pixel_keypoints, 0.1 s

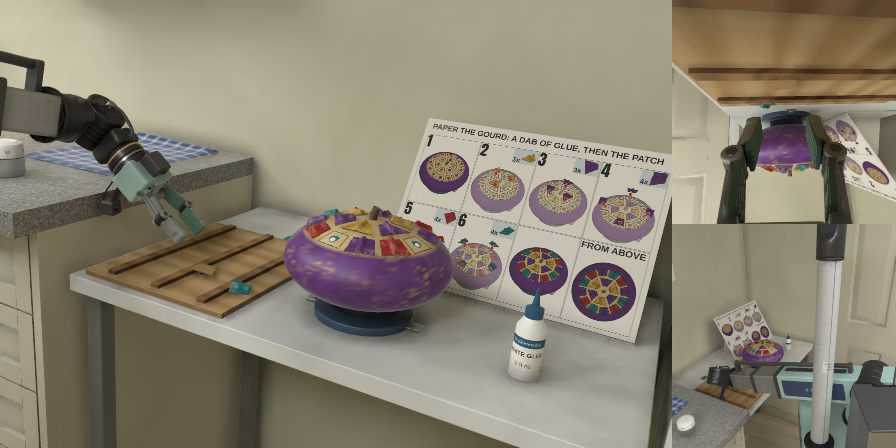R -241 8 1060, 65 76 -2, 34 -27 90, 43. Base. Camera 1215, 8 -95 -29

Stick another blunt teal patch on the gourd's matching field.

R302429502341518503361502503 B500500500
